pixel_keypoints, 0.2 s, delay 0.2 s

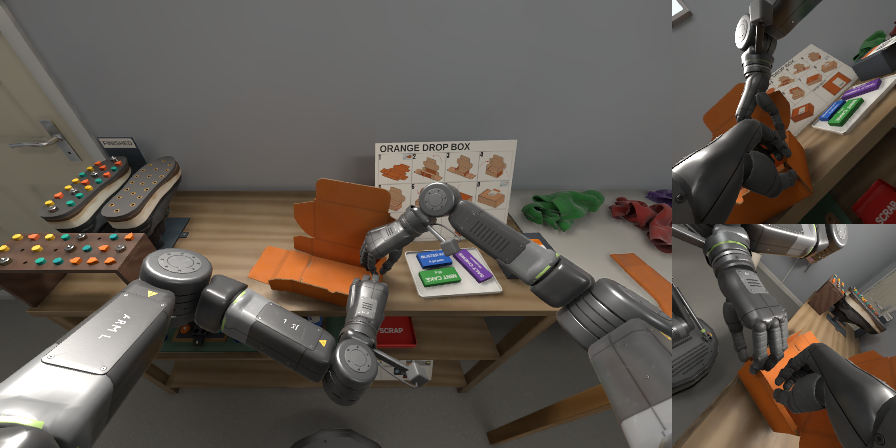R 104 113 627, -1 72 69, -99 9 -11, 3, tips 15 38 125, 21 56 126, 4 56 126, -12 59 122, -28 60 109. L 93 174 595, 17 24 96, -25 95 -19, 21, tips 15 -29 124, 21 -63 126, 4 -67 126, -13 -64 122, -28 -66 110. Base. Head 0 42. Camera 1409, 0 -73 -69

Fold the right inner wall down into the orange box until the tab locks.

R548523517544572514538573516t502523491i499486495m501491497r500492500l500492500 L537616509537624507540602506t500500500i499489502m501518492r500500500l500500500 B500500500
